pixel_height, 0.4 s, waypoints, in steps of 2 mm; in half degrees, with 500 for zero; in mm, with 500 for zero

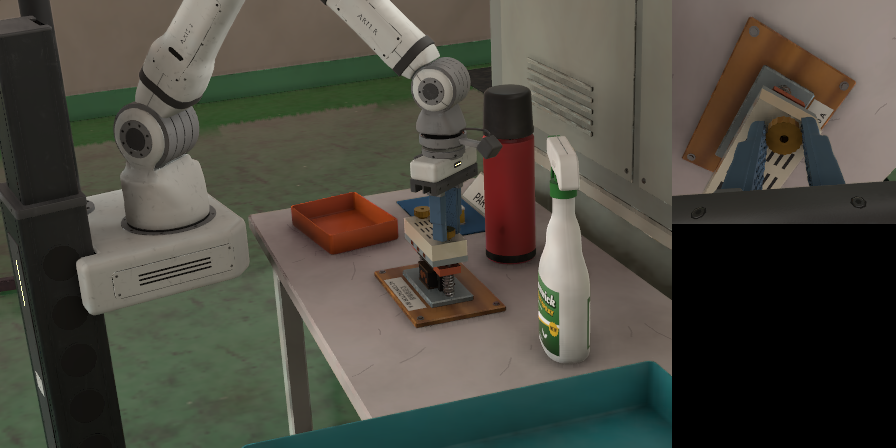R 121 624 1584, 0 100 0, -63 -1 -77, 26. Camera 1553, -3 36 93, 100 8 0

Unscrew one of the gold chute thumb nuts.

R446227466500535500515
